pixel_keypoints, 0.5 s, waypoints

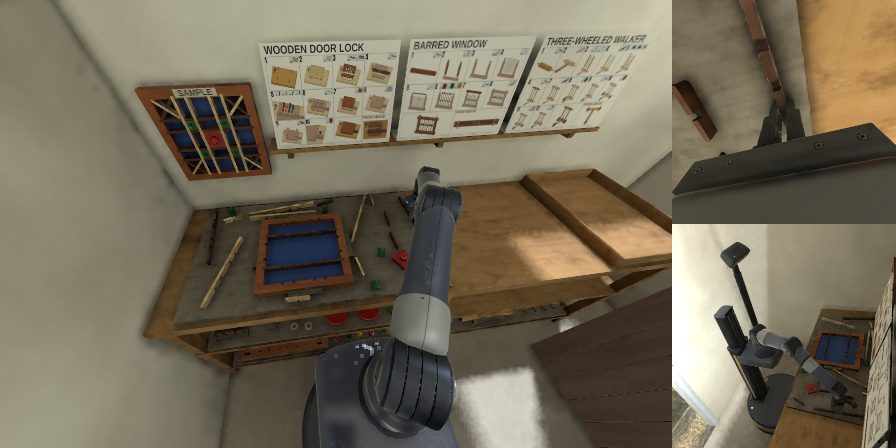R 346 -31 1008, 0 65 76, 98 -16 14, 9. Base. Head -8 48. Camera 769, 0 -67 -74

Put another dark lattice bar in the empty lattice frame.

R580444444570477450573476449 B500500500
